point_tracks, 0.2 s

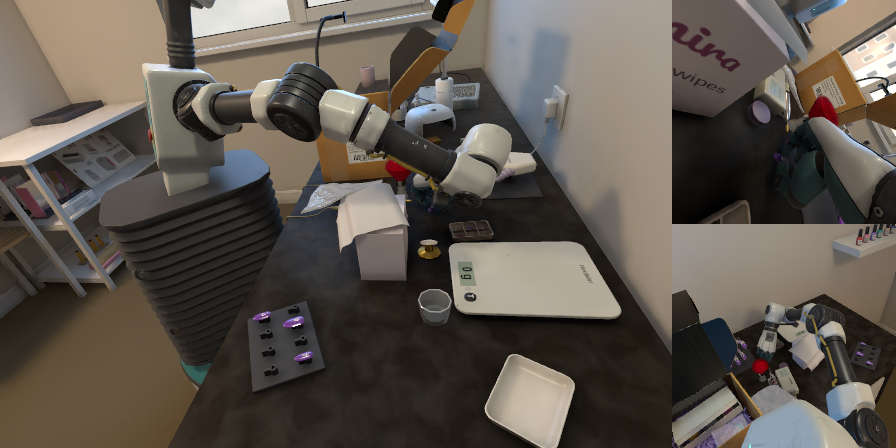R 217 -37 793, 27 60 75, -70 -41 58, 1, tips 18 35 106, 19 56 108, 7 44 65, -10 42 58, -22 41 53. Base. Camera 1195, -16 -82 -55
0: (428.1, 168.2, 0.703)
1: (436.2, 208.4, 0.787)
2: (428.3, 204.8, 0.799)
3: (0.018, 0.035, 0.106)
4: (0.019, 0.056, 0.108)
5: (0.007, 0.044, 0.065)
6: (-0.010, 0.042, 0.058)
7: (-0.022, 0.041, 0.053)
base: (0.000, 0.000, 0.000)

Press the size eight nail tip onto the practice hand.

0: (428.2, 166.1, 0.700)
1: (436.2, 206.6, 0.785)
2: (428.5, 203.2, 0.796)
3: (0.018, 0.037, 0.105)
4: (0.019, 0.052, 0.106)
6: (-0.011, 0.042, 0.058)
7: (-0.021, 0.041, 0.053)
